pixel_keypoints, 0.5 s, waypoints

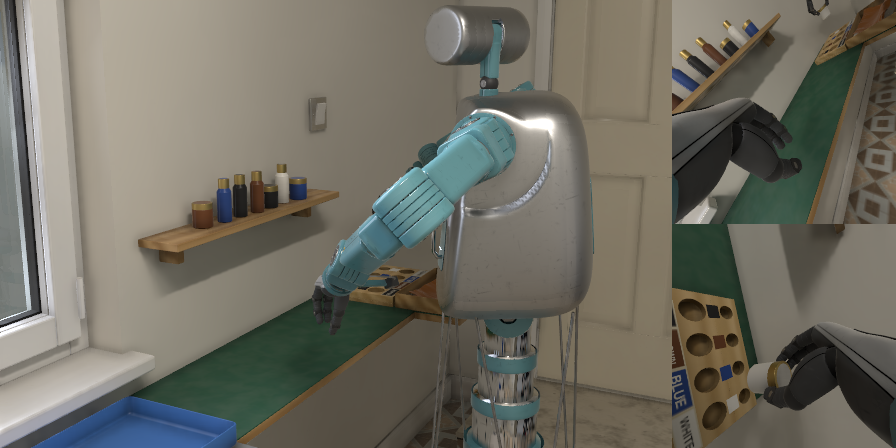R 160 -5 2332, 0 83 56, -100 1 -3, 37, tips 15 20 124, 21 72 125, 5 72 125. L -14 196 1625, -9 89 44, 36 44 -82, 26, tips 15 -27 124, 21 -67 125, 4 -68 125. Base. Camera 678, -1 -98 -21

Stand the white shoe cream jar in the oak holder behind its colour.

R571478525576530524561529524t500513497i500493499m499494499 L498567500497656499487635502t500500500i500500500m500500500 B500500500
